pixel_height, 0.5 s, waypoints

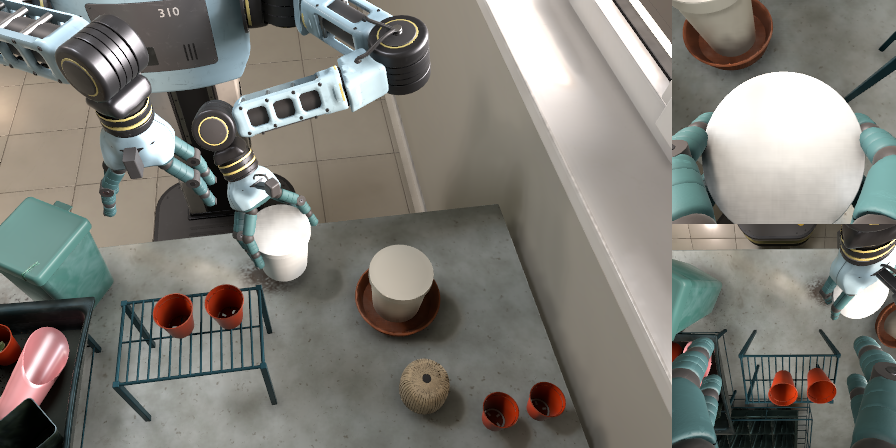R -242 590 471, 0 100 0, 99 0 13, 112, tips 19 -66 131, 19 66 131, -19 66 131, -19 -66 131. L -102 800 536, 40 82 -41, -71 0 -70, 105, tips 19 61 131, 19 -61 131, -19 -50 132, -19 50 132. Camera 905, -1 82 58, 100 1 0

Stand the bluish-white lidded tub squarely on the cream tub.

R159191314500500500500 L353214221500500500485t500483503i500527504m500522500r500478500
